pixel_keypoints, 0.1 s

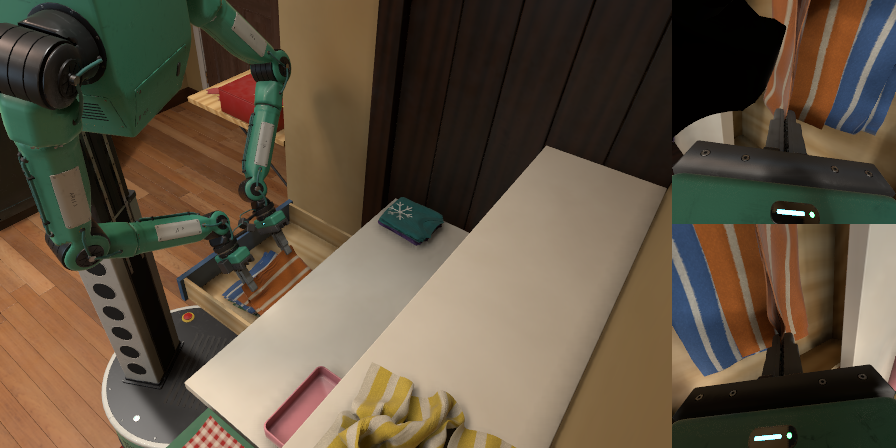R -240 178 1405, 45 84 30, 69 -11 -72, 3. L -151 80 1500, 45 86 22, -60 11 79, 3. Base. Camera 1812, 3 -75 -66

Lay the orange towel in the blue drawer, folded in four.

R391543513412595509415594513 L428491513446541508449540513 B500500500
